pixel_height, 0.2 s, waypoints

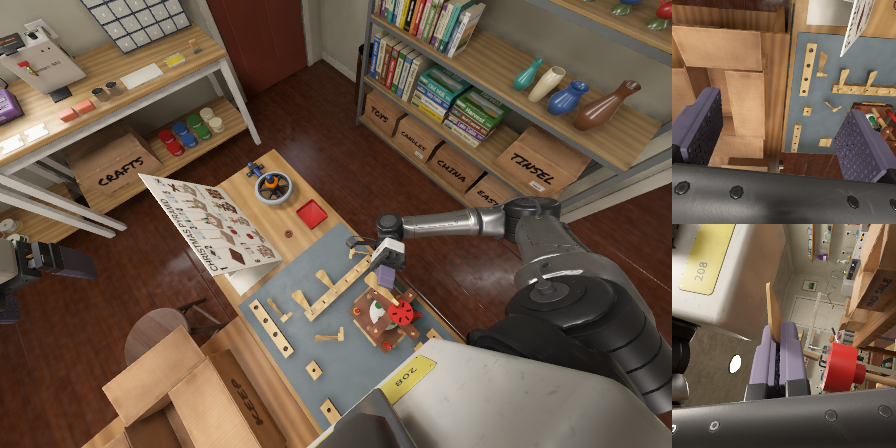R 116 553 70, -23 -31 -92, -28 93 -25, 1. L -416 332 37, 0 100 0, 82 0 57, 94. Base. Head -35 68. Camera 833, 0 93 38, 100 0 0

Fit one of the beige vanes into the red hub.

R387285273490506502499 L044286503500500500500 B500500500 E504499
